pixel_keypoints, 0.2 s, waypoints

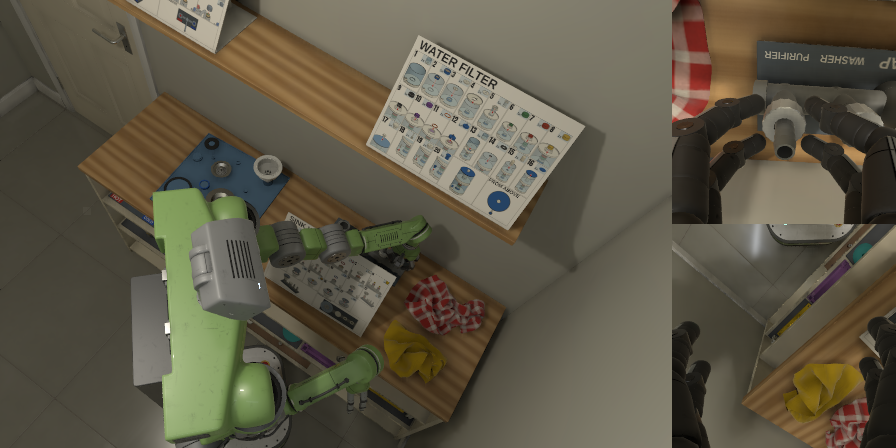R 42 463 1489, -12 46 88, -20 -88 43, 126, tips 18 -74 147, 18 74 147, -18 74 147, -18 -74 147. L 234 133 1866, -11 46 88, -85 -50 15, 30, tips 18 23 147, 18 -23 147, -18 -23 147, -18 23 147. Base. Camera 1775, 12 -46 -88

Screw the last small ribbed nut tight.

R520722500519773500508698500i500500500m500500500 L570532500557548500567557501t500496500i500504500m500504500r500496500 B500500500
